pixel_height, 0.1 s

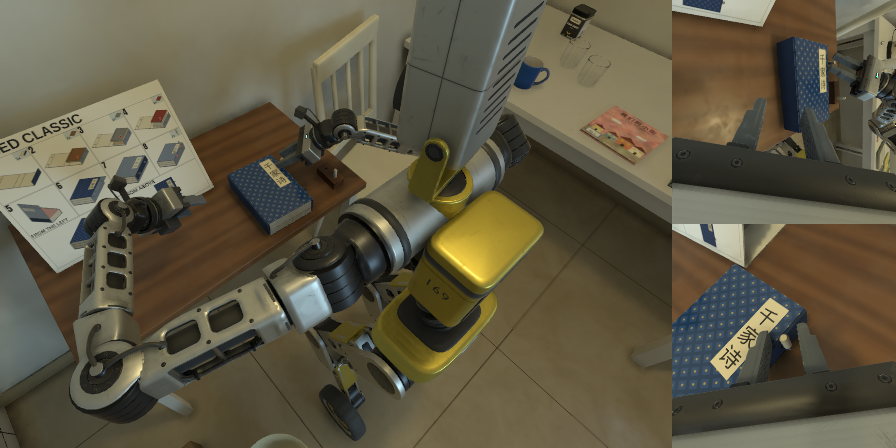R -103 751 743, -77 64 2, 3 0 100, 30. L -282 675 508, 36 65 67, 75 -63 21, 40. Base. Camera 821, 5 82 57, 100 -6 0

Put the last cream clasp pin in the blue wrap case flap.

R283157072500500500500 L191205146 B500500500
